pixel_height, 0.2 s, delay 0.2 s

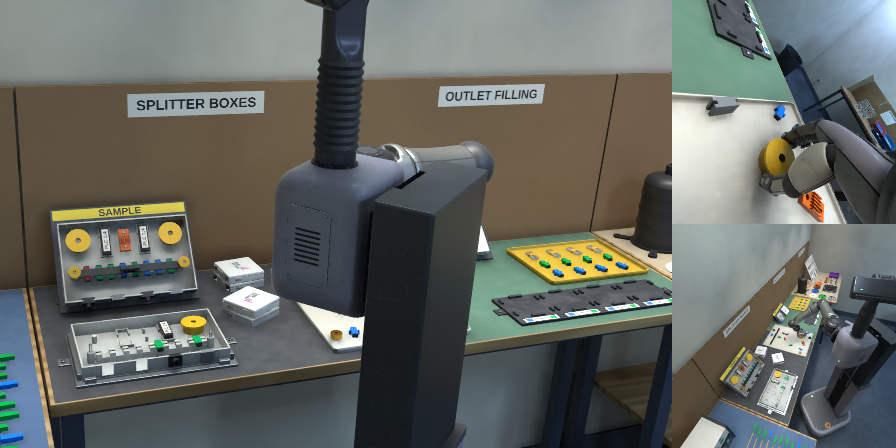R 215 840 1708, 0 100 0, 79 0 -62, 39, tips 13 13 104, 20 65 106, 6 65 105, -8 34 55. Base. Camera 857, 2 36 93, 100 -6 0

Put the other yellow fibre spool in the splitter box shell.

R401287076500506500483t501511498i500495499m500496499r500500498 B500500500
